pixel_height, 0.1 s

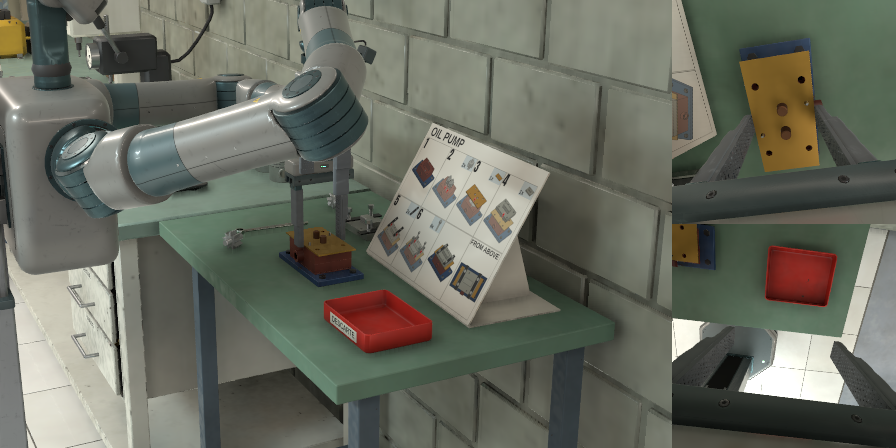R -23 476 1697, 0 100 0, 42 0 -91, 128. L -34 690 2015, 0 100 0, -90 0 -44, 80. Camera 756, 0 31 95, 100 0 0

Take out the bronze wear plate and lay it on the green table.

R322175280500500500500 L319228084500500500490
